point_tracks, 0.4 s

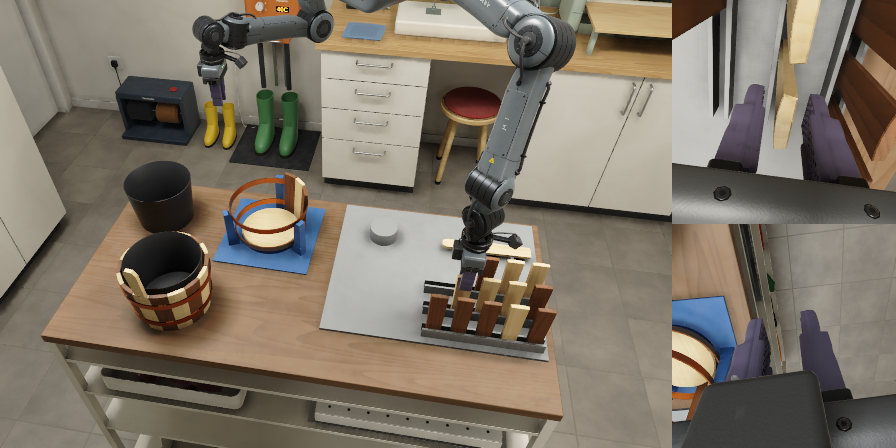R -348 -373 1646, -1 72 69, 9 -69 72, 25. L 310 133 1319, -1 72 69, -18 68 -71, 30. Base. Camera 1155, 1 -72 -69
0: (212.5, 60.7, 1.562)
1: (216.4, 101.9, 1.630)
2: (220.2, 93.8, 1.662)
10: (474.3, 243.8, 1.235)
11: (464.7, 286.6, 1.301)
12: (465.0, 270.9, 1.336)
base: (0.000, 0.000, 0.000)

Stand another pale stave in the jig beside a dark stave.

0: (212.5, 60.7, 1.562)
1: (216.5, 101.9, 1.629)
2: (220.2, 93.8, 1.662)
10: (474.1, 243.7, 1.235)
11: (464.6, 283.3, 1.308)
12: (464.8, 273.9, 1.329)
